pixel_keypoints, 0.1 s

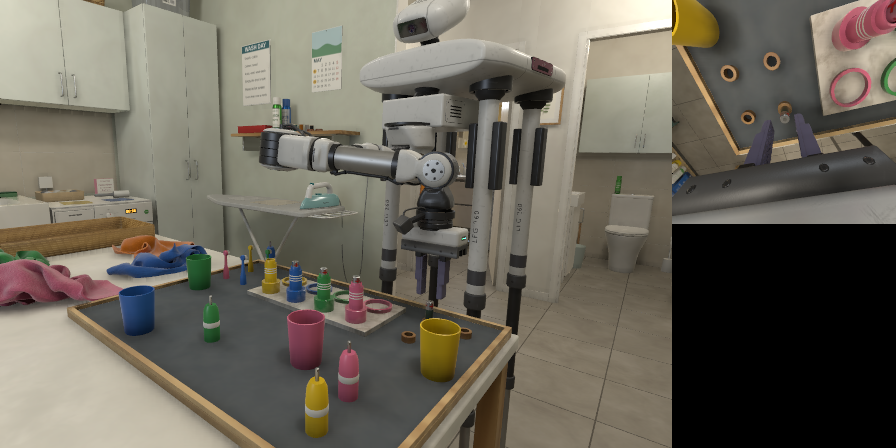R 179 124 737, -1 99 17, -76 -12 63, 30. Base. Camera 333, 2 -98 -17

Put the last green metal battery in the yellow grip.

R596511503 B500500500
